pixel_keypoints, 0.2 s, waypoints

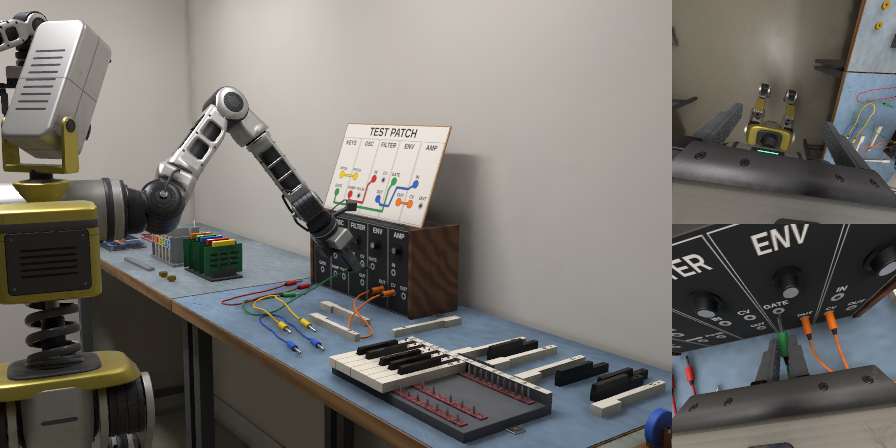R 45 103 1823, 54 70 47, 56 13 -82, 12. L -675 -231 1667, 0 99 16, 92 -6 39, 110. Base. Camera 495, 0 -99 -16

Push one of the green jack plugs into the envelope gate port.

R496510504520558501524561507 L198265500 B500500500
